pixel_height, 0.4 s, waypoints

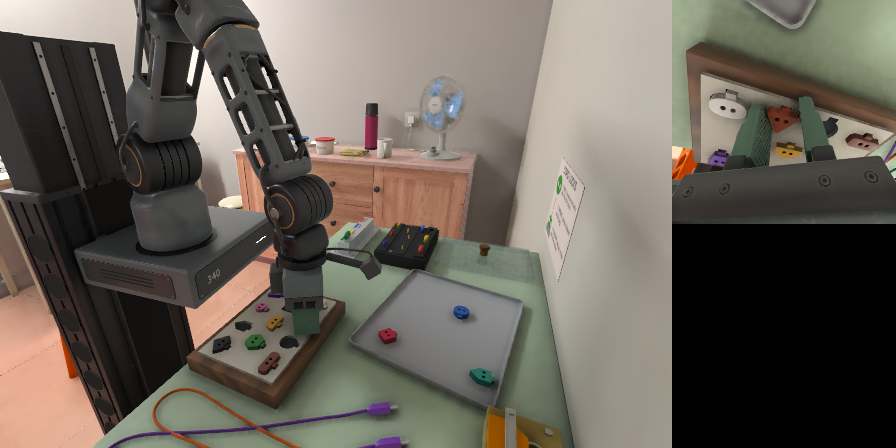R -53 333 419, 0 100 0, 9 0 -100, 30. Base. Camera 377, -1 39 92, 100 2 0

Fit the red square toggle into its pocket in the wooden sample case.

R314308061500497500500 B500500500
